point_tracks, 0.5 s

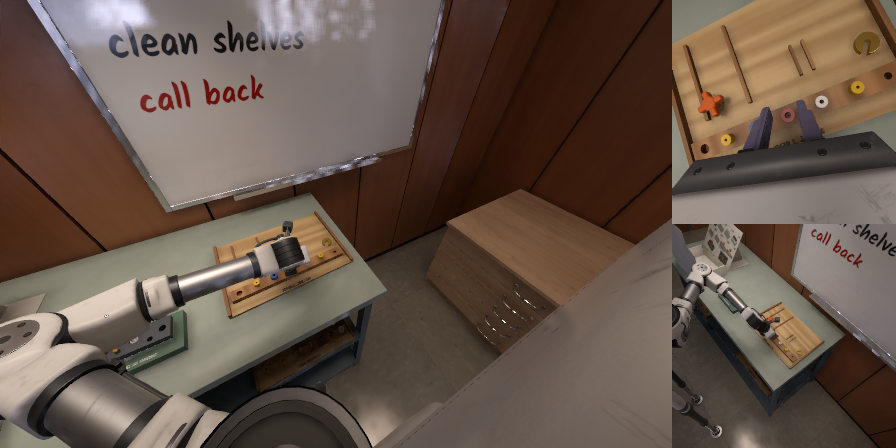R -150 120 705, -19 24 95, 95 -22 24, 35. Base. Camera 636, 0 -74 -68
0: (286.7, 257.4, 0.590)
1: (278.7, 263.4, 0.698)
2: (296.0, 258.9, 0.711)
base: (0.000, 0.000, 0.000)

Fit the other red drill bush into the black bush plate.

0: (288.4, 261.8, 0.601)
1: (280.2, 267.0, 0.709)
2: (297.2, 262.5, 0.722)
